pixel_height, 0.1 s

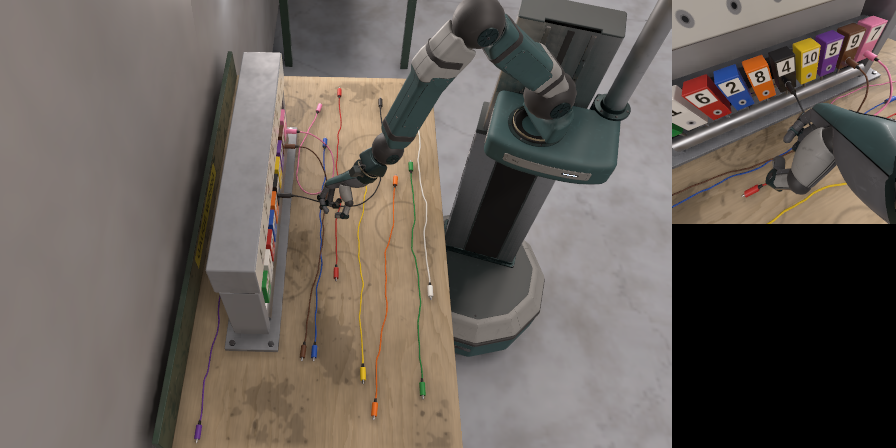R -11 1210 798, -22 71 -67, -67 39 63, 14, tips 17 26 107, 18 68 108, 6 44 74. Base. Camera 1340, 0 84 54, 100 0 0

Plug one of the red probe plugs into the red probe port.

R336226118507484507499t500500500i500500500m500500500
